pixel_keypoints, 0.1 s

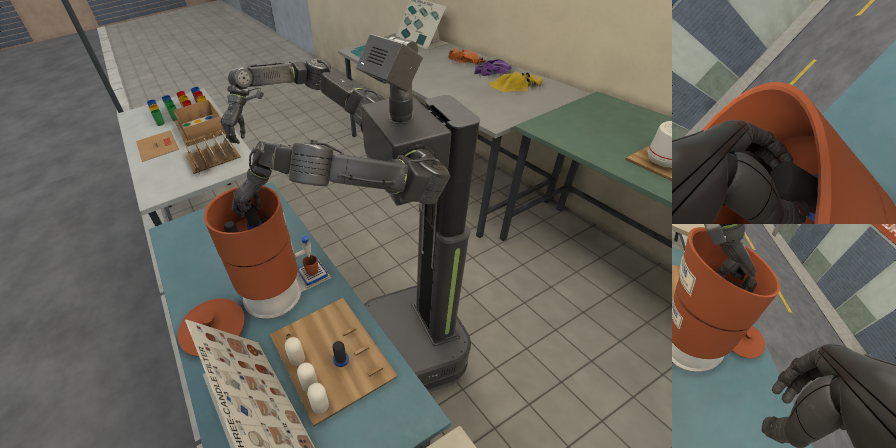R -344 -305 1414, 11 74 66, -48 62 -61, 22, tips 13 22 105, 20 57 105, 5 56 105, -8 34 56, -18 33 50. L -275 -45 1261, 11 74 67, 92 -34 22, 37, tips 12 -15 104, 20 -64 105, 5 -64 105, -8 -34 55, -18 -33 50. Base. Camera 1858, -11 -74 -66

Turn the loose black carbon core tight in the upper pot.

R393324500408365502398376498t500499499i500500500r500500500l500500499 L403431501421474498407480503t500500500i500505500m500504500r500500500l500500500 B500500500
